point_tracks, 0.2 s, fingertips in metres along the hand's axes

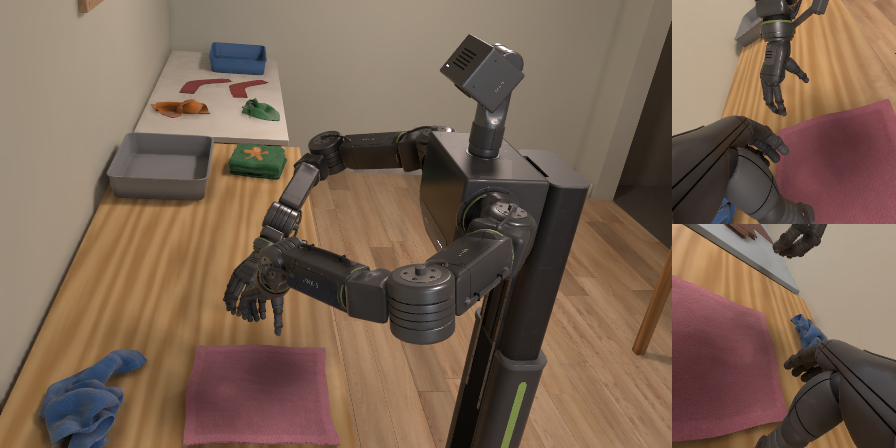R -193 180 1444, -15 91 39, -52 26 -81, 81, tips 12 -10 103, 18 88 104, 4 89 105, -10 89 102, -24 88 86. L -131 192 1243, 1 92 38, 57 31 -76, 55, tips 13 -6 105, 18 -73 105, 4 -73 105, -11 -73 102, -23 -72 92. Base. Camera 964, 10 -89 -46
0: (255.5, 255.3, 1.397)
1: (263.8, 294.4, 1.485)
2: (235.9, 310.6, 1.404)
3 thumb: (0.012, -0.010, 0.103)
4 index: (0.018, 0.088, 0.104)
5 middle: (0.004, 0.089, 0.105)
6 ring: (-0.010, 0.089, 0.102)
7 little: (-0.024, 0.088, 0.086)
10: (264.6, 266.1, 1.197)
11: (277.3, 329.6, 1.214)
12: (258.8, 313.3, 1.271)
13 thumb: (0.013, -0.006, 0.105)
14 index: (0.018, -0.073, 0.105)
15 middle: (0.004, -0.073, 0.105)
16 ring: (-0.011, -0.073, 0.102)
17 little: (-0.023, -0.072, 0.092)
base: (0.000, 0.000, 0.000)

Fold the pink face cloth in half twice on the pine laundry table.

0: (256.3, 257.5, 1.392)
1: (266.4, 296.4, 1.480)
2: (236.0, 312.3, 1.402)
3 thumb: (0.012, -0.007, 0.104)
4 index: (0.018, 0.086, 0.105)
5 middle: (0.004, 0.086, 0.105)
6 ring: (-0.010, 0.087, 0.102)
7 little: (-0.024, 0.086, 0.087)
10: (265.8, 271.4, 1.190)
11: (278.9, 334.1, 1.213)
12: (257.5, 317.9, 1.265)
13 thumb: (0.013, -0.007, 0.105)
14 index: (0.018, -0.072, 0.105)
17 little: (-0.023, -0.075, 0.091)
